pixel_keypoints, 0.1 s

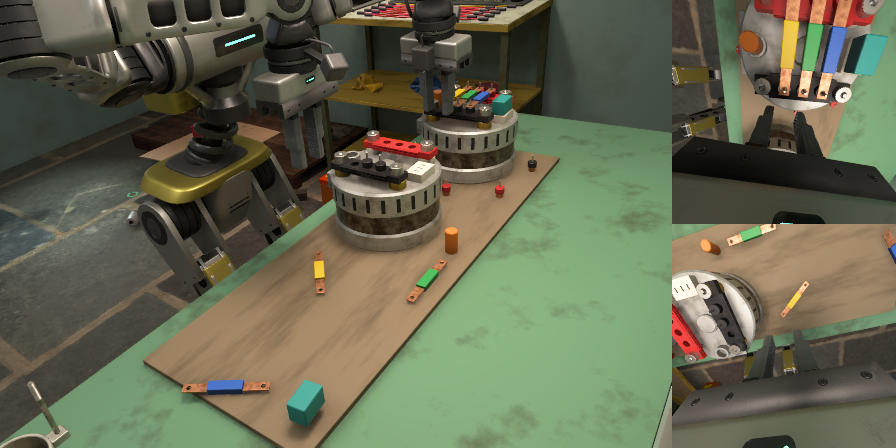R -39 -97 765, 12 85 52, -60 47 -64, 27. L 179 -208 972, 15 82 56, 72 30 -63, 29. Base. Camera 1338, -10 -85 -52

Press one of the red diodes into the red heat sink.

R422276465450398469427418467 L602263487620365492591359489
